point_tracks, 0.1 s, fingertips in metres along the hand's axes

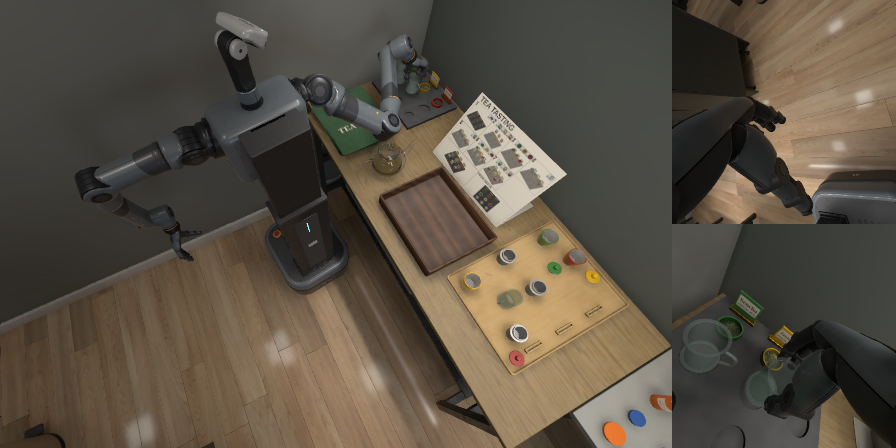R 359 -671 1433, 6 45 89, 90 -42 15, 49, tips 17 12 124, 26 77 125, 6 77 125, -14 43 56. L -653 93 1434, 54 22 81, 44 -90 -4, 96, tips 17 13 122, 29 -106 123, 6 -107 125, -18 -107 121. Base. Camera 2000, -4 -41 -91
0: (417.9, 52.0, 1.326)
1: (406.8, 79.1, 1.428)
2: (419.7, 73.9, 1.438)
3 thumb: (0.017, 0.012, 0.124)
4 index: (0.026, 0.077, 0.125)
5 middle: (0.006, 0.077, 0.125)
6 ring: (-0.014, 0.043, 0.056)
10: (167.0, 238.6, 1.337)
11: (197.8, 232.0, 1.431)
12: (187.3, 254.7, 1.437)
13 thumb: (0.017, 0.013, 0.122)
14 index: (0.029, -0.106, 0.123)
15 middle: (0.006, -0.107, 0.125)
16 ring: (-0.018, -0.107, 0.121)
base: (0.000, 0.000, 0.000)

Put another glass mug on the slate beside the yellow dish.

0: (417.2, 55.1, 1.338)
1: (407.7, 81.1, 1.442)
2: (417.7, 77.1, 1.449)
3 thumb: (0.018, 0.028, 0.122)
4 index: (0.025, 0.068, 0.124)
5 middle: (0.006, 0.069, 0.123)
6 ring: (-0.013, 0.043, 0.056)
10: (167.0, 238.7, 1.337)
11: (197.8, 232.1, 1.432)
12: (187.3, 254.7, 1.437)
